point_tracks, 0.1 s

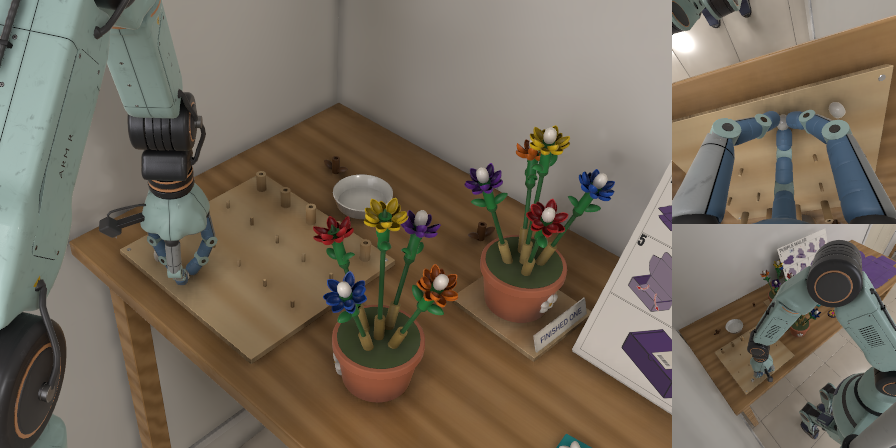R -217 64 1242, -2 76 65, 1 -65 76, 9, tips 0 -14 146, 10 6 146, -11 6 146. Base. Camera 1658, 2 -77 -64
0: (173.1, 202.4, 1.165)
1: (180.3, 275.2, 1.231)
2: (183.2, 261.1, 1.253)
3: (0.000, -0.014, 0.146)
4: (0.010, 0.006, 0.146)
5: (-0.011, 0.006, 0.146)
base: (0.000, 0.000, 0.000)

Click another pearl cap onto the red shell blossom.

0: (174.1, 195.7, 1.156)
1: (181.8, 267.2, 1.226)
2: (183.8, 257.5, 1.242)
3: (0.000, -0.009, 0.144)
4: (0.004, 0.002, 0.143)
5: (-0.004, 0.003, 0.143)
